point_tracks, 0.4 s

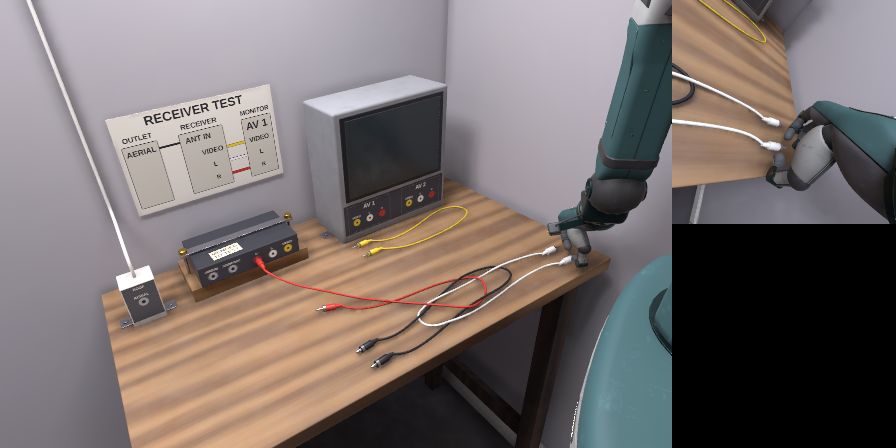R 463 64 889, 22 84 50, 9 -52 85, 15, tips 17 26 107, 18 68 108, 6 43 74. Camera 568, -8 -85 -52
0: (574.2, 203.0, 0.830)
1: (575.1, 261.2, 0.875)
2: (568.8, 250.8, 0.904)
3: (0.017, 0.026, 0.107)
4: (0.018, 0.068, 0.108)
5: (0.006, 0.043, 0.074)

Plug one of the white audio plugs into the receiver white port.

0: (571.2, 211.4, 0.842)
1: (572.3, 268.3, 0.887)
2: (566.1, 257.8, 0.916)
